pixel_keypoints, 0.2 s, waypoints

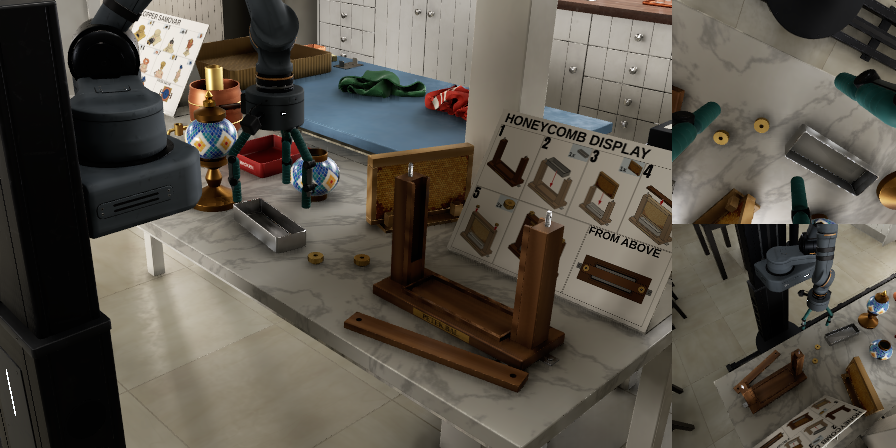R -107 -49 1371, -2 91 40, -94 12 -31, 128. Base. Camera 1424, 1 -91 -42

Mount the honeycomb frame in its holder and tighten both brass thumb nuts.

R439366541476449542402465537 B500500500
